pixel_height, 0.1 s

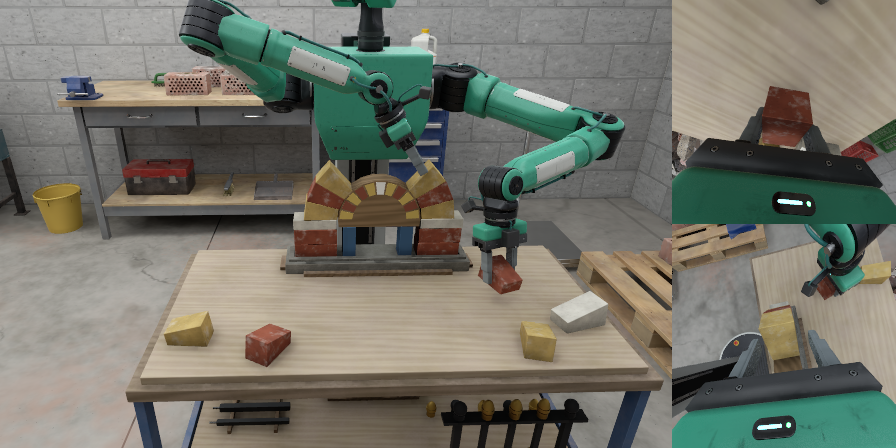R 197 372 1112, 54 84 -1, -1 0 -100, 70. L 364 577 948, 7 98 -18, 93 0 37, 52. Base. Camera 661, 0 43 90, 100 0 0

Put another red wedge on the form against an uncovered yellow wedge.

R405170283501515506500 L483258122506489503490 B500500500
